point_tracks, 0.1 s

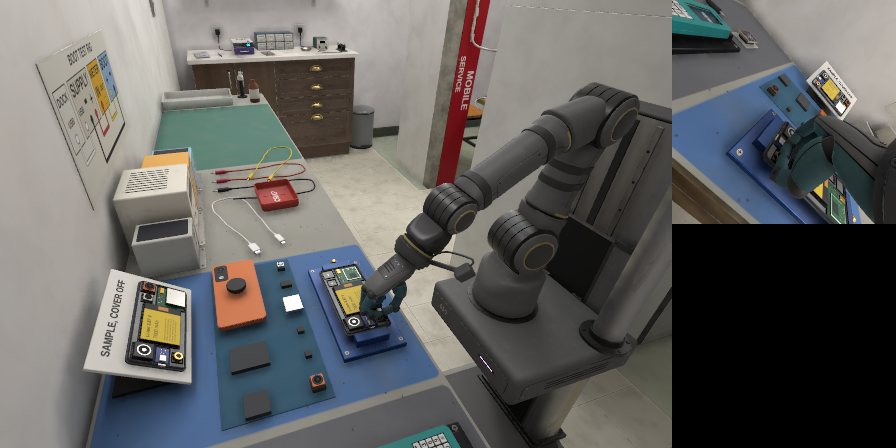R 75 158 637, -2 84 54, -95 15 -28, 0, tips 14 32 88, 16 44 89, 6 37 62. Base. Camera 503, 1 -84 -54
0: (385.4, 260.1, 0.573)
1: (384.3, 314.6, 0.640)
2: (373.6, 317.2, 0.634)
3: (0.014, 0.032, 0.088)
4: (0.016, 0.044, 0.089)
5: (0.006, 0.037, 0.062)
base: (0.000, 0.000, 0.000)

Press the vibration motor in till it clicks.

0: (384.6, 268.1, 0.582)
1: (384.3, 320.6, 0.650)
2: (373.4, 323.4, 0.644)
3: (0.015, 0.036, 0.088)
4: (0.017, 0.041, 0.089)
5: (0.005, 0.037, 0.059)
